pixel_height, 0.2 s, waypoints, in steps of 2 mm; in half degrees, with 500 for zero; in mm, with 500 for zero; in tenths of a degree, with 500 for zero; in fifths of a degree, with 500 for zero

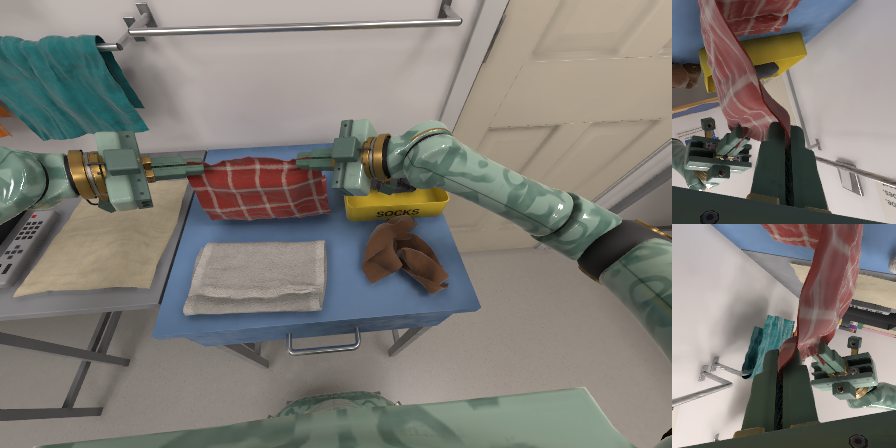R -55 308 351, -89 32 32, -15 47 -87, 2. L -247 310 339, 81 33 49, -30 -48 83, 2. Base. Head -5 55. Camera 1282, 0 82 57, 100 0 0

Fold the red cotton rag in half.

R306165484500500499498 L193171483500500501498 B500500500
